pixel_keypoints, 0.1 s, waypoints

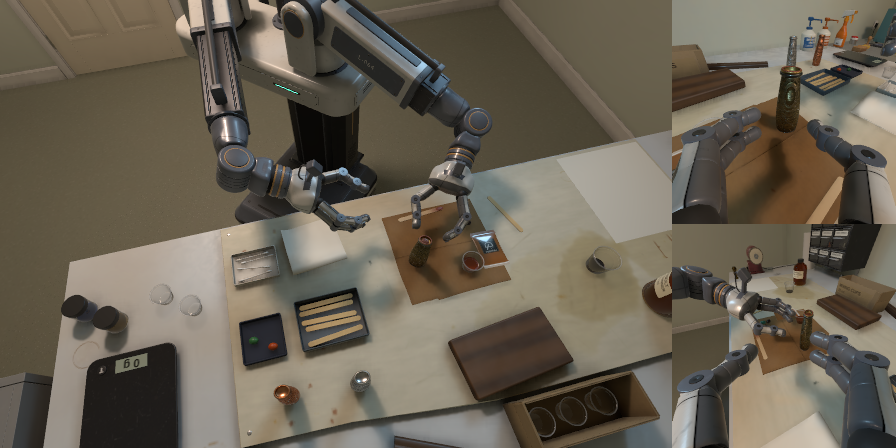R 49 -40 696, 94 24 25, -9 86 -50, 57, tips 0 -38 145, 12 36 146, -12 37 146. L 205 9 751, -39 91 -13, -91 -35 23, 50, tips 0 34 145, 12 -33 146, -12 -33 146. Camera 728, -3 -50 -87

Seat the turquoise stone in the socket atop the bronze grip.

R468450503528448505526501501t500500500i500500500m500500500 L627406454591481500627497502t500500500i500500500m500499500
